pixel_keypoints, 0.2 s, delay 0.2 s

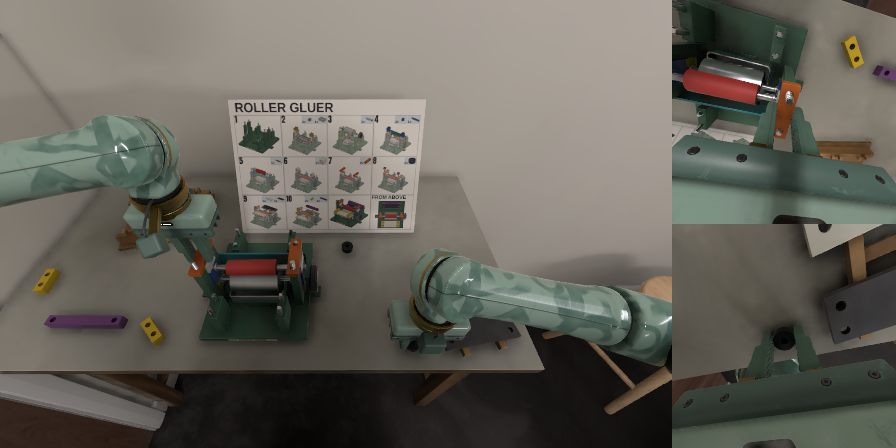R 140 213 506, 0 66 75, 100 0 0, 26. L -236 52 484, 0 66 75, -100 1 0, 19. Base. Head 0 49. Camera 536, 0 -66 -75

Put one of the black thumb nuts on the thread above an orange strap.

R593632501570674501582674501 L333471502349544501380544502 B500500500
